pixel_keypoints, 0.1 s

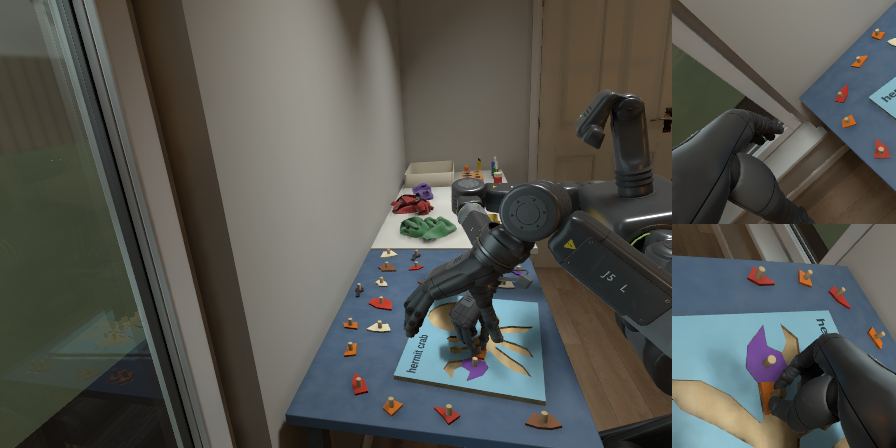R 332 290 970, 25 93 28, -89 33 -30, 1, tips 16 35 124, 18 56 125, 7 45 63, -10 42 56, -22 41 51. L 179 157 621, 11 95 30, 89 4 -46, 96, tips 15 12 123, 21 -106 124, 4 -106 125, -13 -107 122, -28 -104 102. Base. Camera 639, -11 -95 -30

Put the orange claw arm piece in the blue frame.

R636617498642681499638685501t503515495i501486494m500500500r500500500l500500500 L615544500 B500500500
